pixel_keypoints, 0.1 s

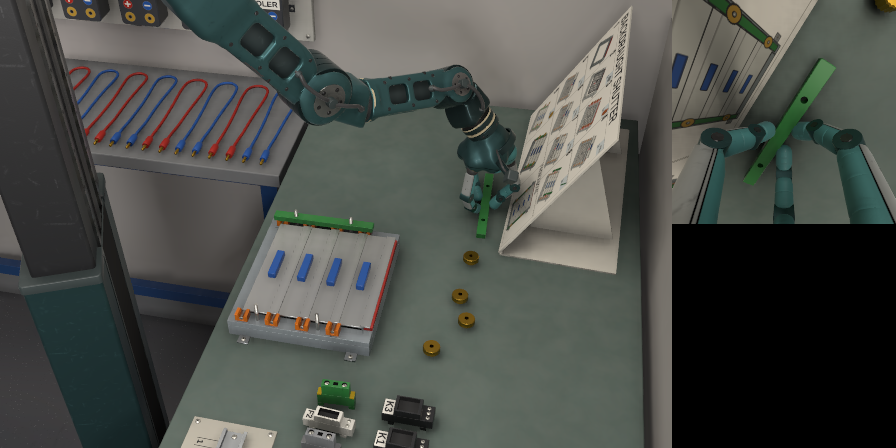R 262 -42 1566, 4 75 66, -98 -11 19, 21, tips 0 -20 151, 16 9 151, -16 9 151. Base. Camera 1022, -4 -75 -66

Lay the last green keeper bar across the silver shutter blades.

R649376495651458496637456494t500506498i494497498m506496498 B500500500
